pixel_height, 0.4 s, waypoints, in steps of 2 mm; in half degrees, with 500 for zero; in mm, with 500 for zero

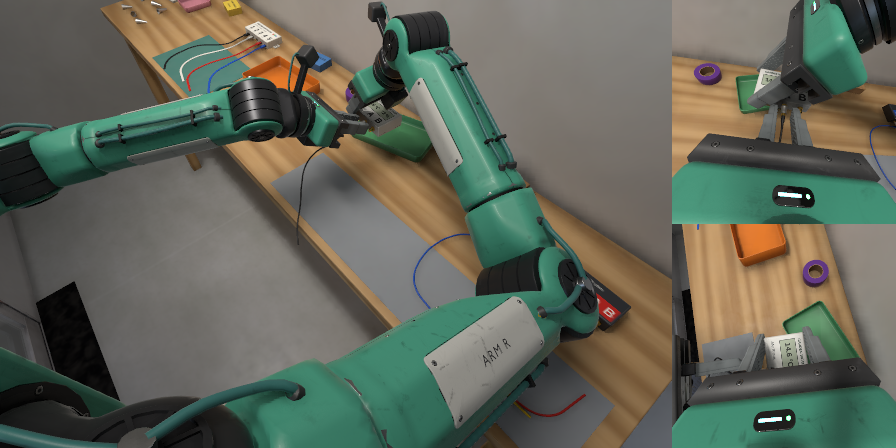R 28 447 623, -32 81 49, 83 -1 55, 54. L 8 449 563, 71 53 46, 55 -1 -84, 20. Camera 1339, -5 80 60, 100 7 0

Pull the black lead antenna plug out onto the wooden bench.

R365102446500498500490 L357123444500500500480
